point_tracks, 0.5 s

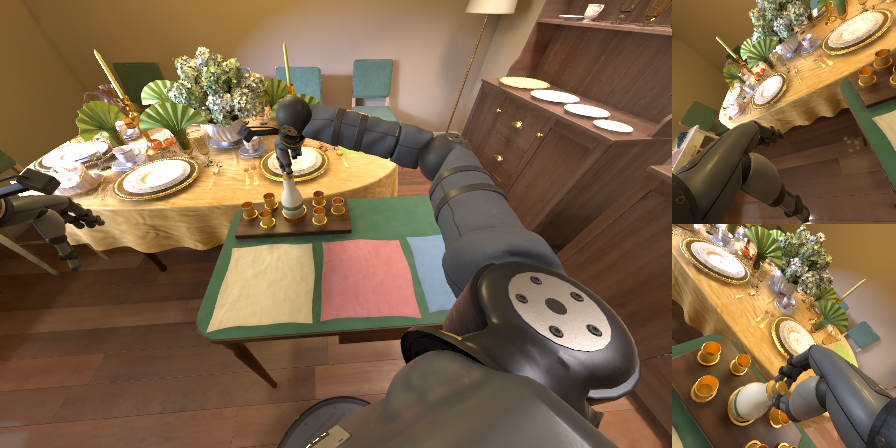R -142 -154 658, -1 67 74, -40 -68 61, 12, tips 15 33 124, 23 61 125, 6 59 125, -10 43 56, -22 42 51. L -489 33 438, 0 71 71, 39 65 -65, 96, tips 15 12 123, 21 -106 124, 4 -106 125, -13 -107 122, -28 -104 102. Base. Head -38 45. Camera 1357, 0 -71 -71
0: (279.5, 130.6, 0.569)
1: (288.3, 173.6, 0.648)
2: (285.3, 167.7, 0.668)
3: (0.015, 0.033, 0.124)
4: (0.023, 0.061, 0.125)
5: (0.006, 0.059, 0.125)
6: (-0.010, 0.043, 0.056)
7: (-0.022, 0.042, 0.051)
10: (24.1, 190.3, 0.353)
11: (73.7, 262.7, 0.400)
12: (94.0, 220.9, 0.476)
13: (0.015, 0.012, 0.123)
14: (0.021, -0.106, 0.124)
15: (0.004, -0.106, 0.125)
16: (-0.013, -0.107, 0.122)
17: (-0.028, -0.104, 0.102)
base: (0.000, 0.000, 0.000)
head: (-0.662, 0.786)

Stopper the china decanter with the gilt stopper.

0: (280.2, 133.4, 0.574)
1: (288.2, 174.6, 0.656)
2: (286.4, 170.8, 0.669)
3: (0.018, 0.058, 0.114)
4: (0.021, 0.043, 0.118)
5: (0.006, 0.048, 0.120)
7: (-0.021, 0.041, 0.051)
10: (23.9, 190.4, 0.353)
11: (73.6, 262.9, 0.400)
12: (93.8, 221.0, 0.475)
